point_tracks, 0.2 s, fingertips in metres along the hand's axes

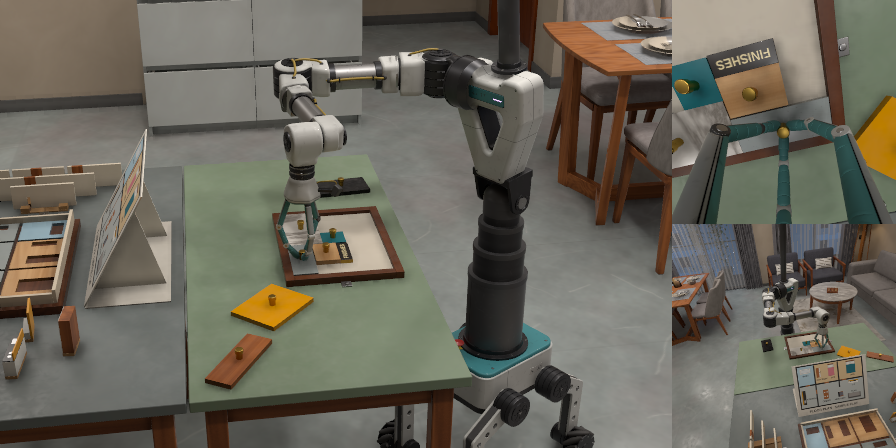R -81 73 2352, -1 91 42, -57 34 -75, 9, tips 0 -12 199, 9 5 199, -9 5 199. Base. Camera 1121, -1 -90 -44
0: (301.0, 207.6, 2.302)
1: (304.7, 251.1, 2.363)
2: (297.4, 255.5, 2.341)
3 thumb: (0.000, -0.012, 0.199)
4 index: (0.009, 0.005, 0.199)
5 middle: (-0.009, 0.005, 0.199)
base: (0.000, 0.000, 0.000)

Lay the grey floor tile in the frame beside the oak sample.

0: (300.9, 207.9, 2.301)
1: (305.3, 251.0, 2.364)
2: (296.6, 256.2, 2.339)
3 thumb: (0.000, -0.015, 0.199)
4 index: (0.012, 0.006, 0.200)
5 middle: (-0.012, 0.006, 0.199)
